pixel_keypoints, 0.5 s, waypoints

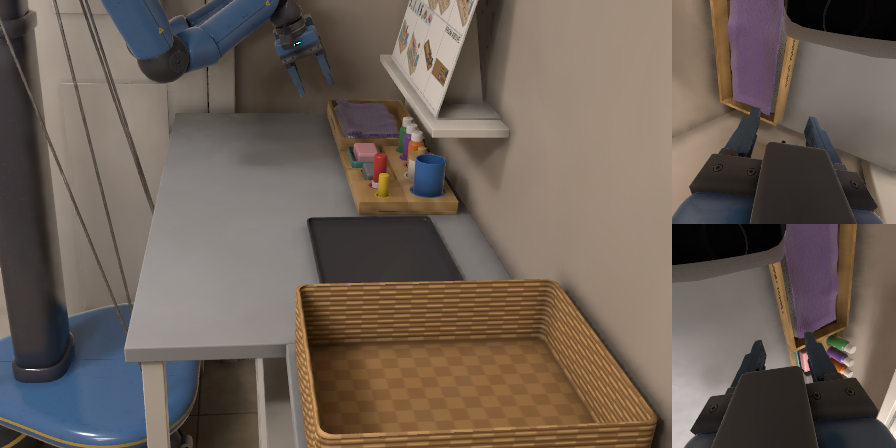R -46 -314 1819, 37 82 43, 92 -37 -8, 57. L -59 -370 1941, 37 83 43, -92 37 8, 65. Base. Camera 624, 4 -91 -42

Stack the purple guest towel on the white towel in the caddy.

R423211484426299485466272483 L422193485425276485463250484 B500500500
